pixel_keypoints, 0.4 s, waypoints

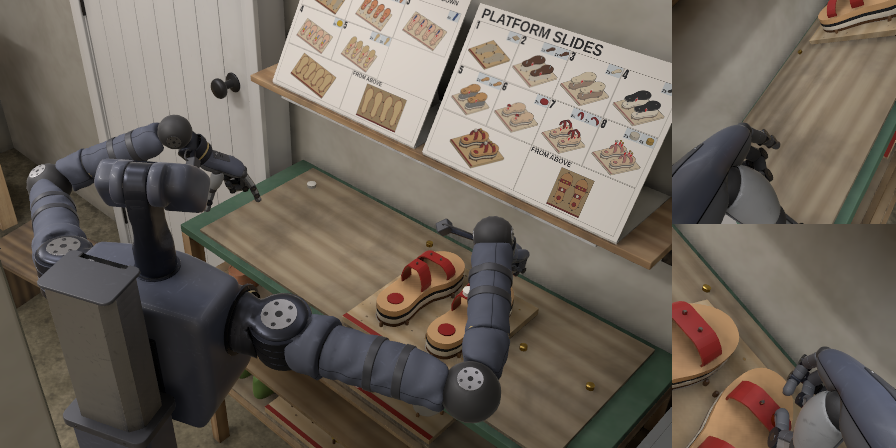R 321 120 1672, 2 81 59, 48 -53 70, 7, tips 17 31 106, 18 63 108, 7 44 74, -10 40 66, -21 39 59. L -235 -49 1881, 1 81 59, -96 19 -23, 72, tips 15 12 123, 15 -105 123, 6 -43 74, -10 -41 66, -22 -39 60. Base. Camera 1991, -1 -81 -59

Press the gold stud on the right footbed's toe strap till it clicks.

R663514498654592497660578499t501497503i500500500m500500500r500500500l500500500 L392399500t500500500i500500500m500500499r500500500l501500500
